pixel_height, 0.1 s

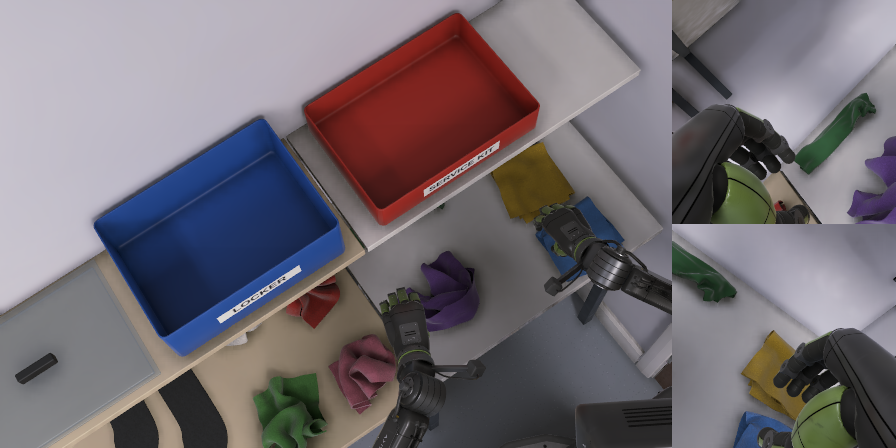R 255 1822 684, -10 97 22, -45 -24 86, 37, tips 15 21 125, 21 73 126, 4 73 125, -12 73 122, -28 75 109. L -25 1747 508, -8 90 43, 15 44 -89, 38, tips 14 -20 124, 22 -73 126, 4 -73 126, -12 -73 122, -28 -75 109. Base. Camera 1932, -9 92 37, 100 10 0

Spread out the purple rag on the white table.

R548236110500500500499t500501500i500500500m500500500r500500500 L401323146485502497499t501499501i500500499m500500500r500500500l500500500 B500500500
